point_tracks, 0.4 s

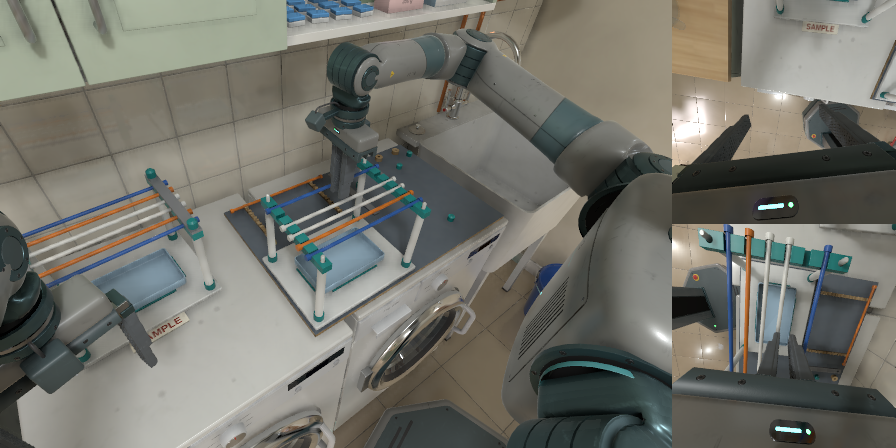R 9 -75 789, -8 69 72, -60 -61 52, 16. L -286 210 433, -7 71 70, 57 -55 61, 128. Base. Camera 736, 7 -71 -70
0: (344.5, 140.6, 0.703)
1: (344.1, 192.9, 0.780)
2: (334.0, 183.5, 0.799)
10: (43.8, 353.3, 0.349)
11: (148.8, 352.6, 0.478)
12: (25.1, 458.9, 0.387)
base: (0.000, 0.000, 0.000)

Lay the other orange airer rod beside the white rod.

0: (328.5, 130.1, 0.761)
1: (323.6, 175.1, 0.850)
2: (313.5, 162.5, 0.866)
10: (44.2, 353.0, 0.349)
11: (148.9, 352.4, 0.478)
12: (25.3, 458.6, 0.388)
